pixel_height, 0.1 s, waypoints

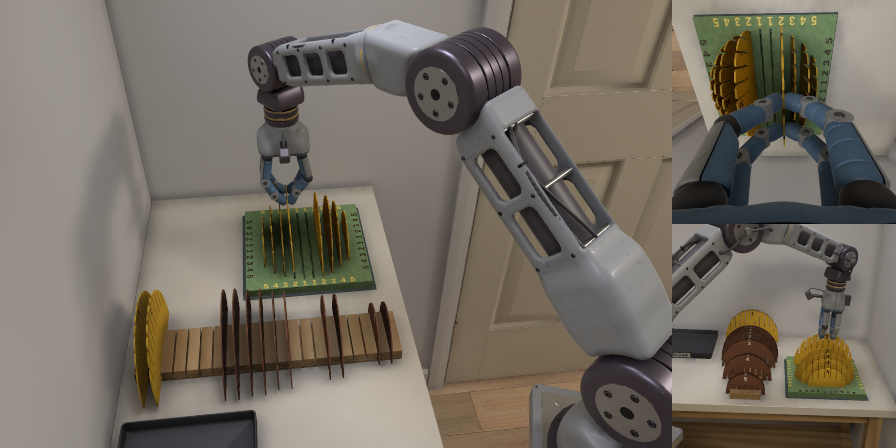R -91 713 952, 1 100 -7, -99 0 -13, 0, tips 18 -6 146, 18 6 146, -18 6 146, -18 -7 146. Base. Camera 854, 0 64 77, 100 0 0

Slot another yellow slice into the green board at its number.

R286195132t500512494i499486494m500486493r499515492 B500500500
